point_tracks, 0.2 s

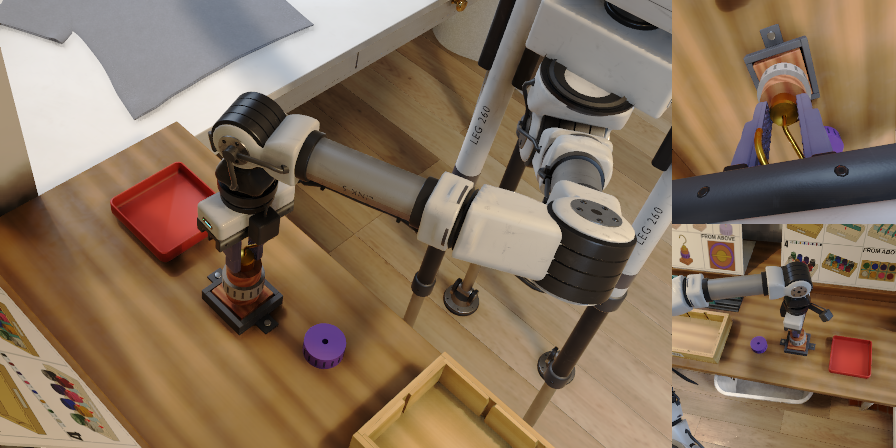R -117 40 1035, -12 63 77, 75 -45 48, 24. Base. Camera 1784, 12 -62 -77
0: (246.3, 193.1, 0.942)
1: (229.2, 262.7, 1.024)
2: (257.2, 246.3, 1.046)
base: (0.000, 0.000, 0.000)

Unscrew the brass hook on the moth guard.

0: (246.7, 194.4, 0.943)
1: (235.4, 263.7, 1.026)
2: (251.9, 247.6, 1.045)
